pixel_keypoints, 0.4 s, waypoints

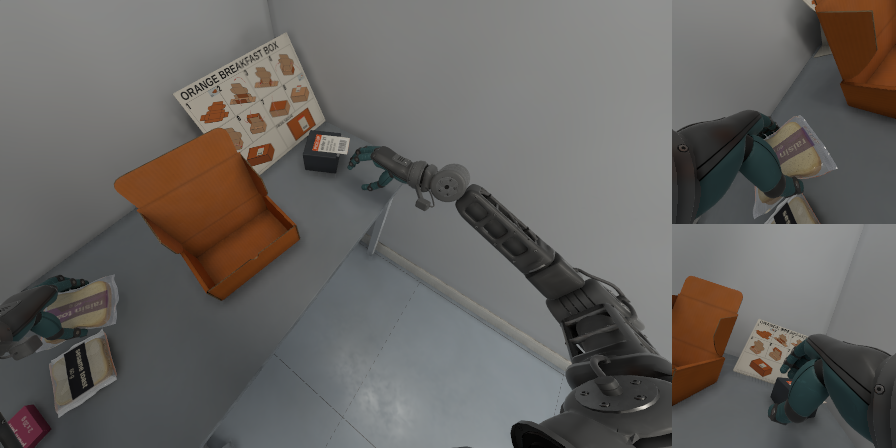R 62 -127 638, -64 20 74, -54 -81 -24, 50, tips 15 14 124, 21 79 125, 4 79 126, -13 80 121. L -511 183 477, -6 52 85, 40 79 -46, 87, tips 20 -13 125, 21 -115 119, 4 -115 121, -12 -116 117. Base. Camera 1435, 0 -49 -87

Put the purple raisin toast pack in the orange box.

R559399500530446501514408498t500500500i500500500m500500500r500501500 L226629470270685483293610477t500495500i500502501m500501500r499501500 B500500500
